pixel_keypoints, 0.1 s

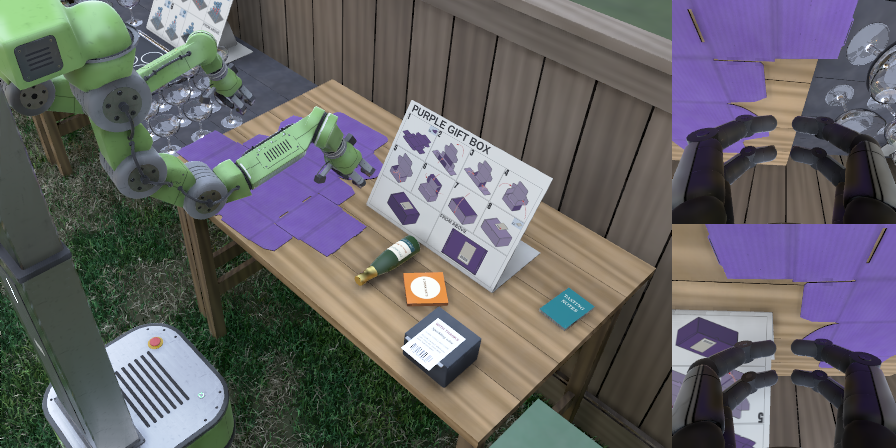R 52 -125 1795, 35 36 86, -73 -47 50, 14, tips 18 -15 130, 18 15 131, -18 15 130, -18 -15 130. L -275 -343 2028, 29 45 85, -73 -47 50, 14, tips 18 15 130, 18 -15 131, -18 -15 131, -18 15 131. Base. Camera 2033, 0 -72 -69

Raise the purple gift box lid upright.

R503400505525436504513425506t500500500i500500500m500500500r500500500 L387288504400323505409331503t500500499i500500500m500500500r500500500 B500500500
